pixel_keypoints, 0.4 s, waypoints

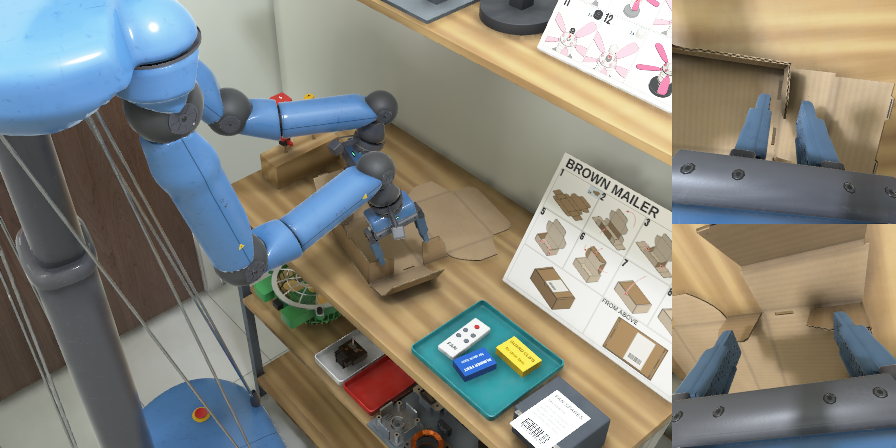R 137 46 1767, 28 66 70, -88 46 -9, 93. L 29 -65 1902, -29 80 53, -38 -60 70, 28. Base. Camera 1282, -5 -75 -65

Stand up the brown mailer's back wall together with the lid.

R550477501589514501538554501 L540370497532428504540445504 B500500500
